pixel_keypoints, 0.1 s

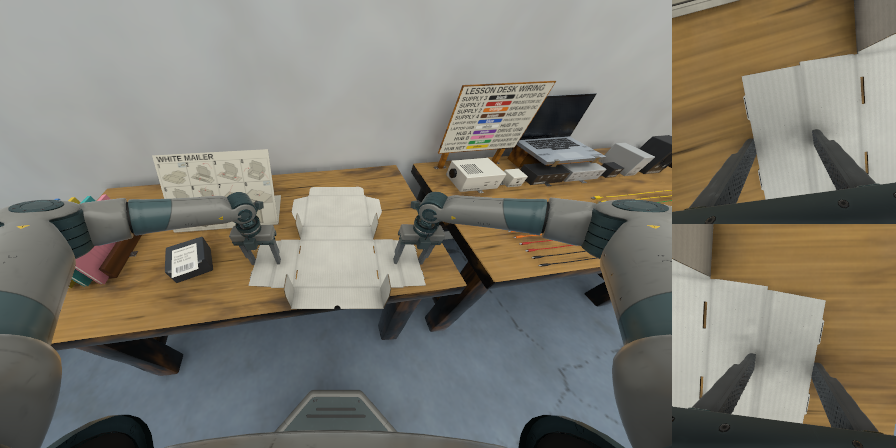R 263 130 813, -4 68 73, 100 3 3, 81. L -255 132 811, 4 68 73, 100 -3 -3, 81. Base. Head 0 47. Camera 698, 0 -68 -73

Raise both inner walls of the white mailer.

R581518489558548489583549490 L419518489443549489418550491 B500500500
